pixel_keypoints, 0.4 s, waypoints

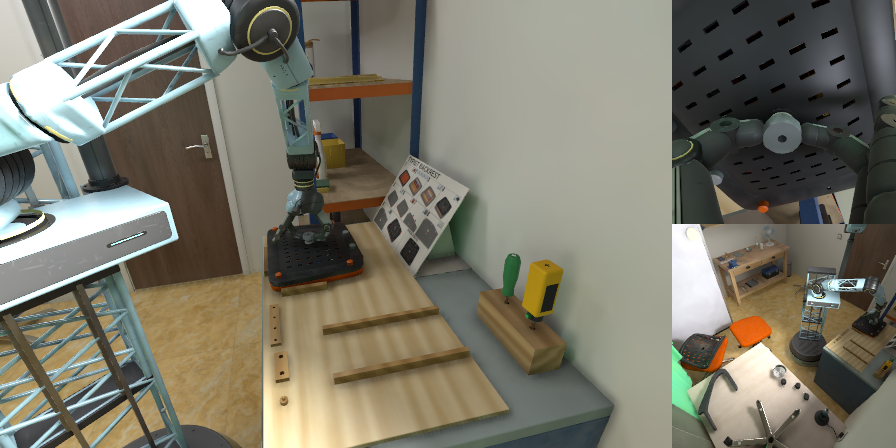R -91 48 1101, 3 90 43, -96 -9 26, 32, tips 0 -30 158, 30 105 172, 0 25 160, -30 106 170. Base. Camera 588, -5 -90 -43

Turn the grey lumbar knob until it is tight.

R469470500474523494469517508t500508497i500503498m500489496r500490506 B500500500
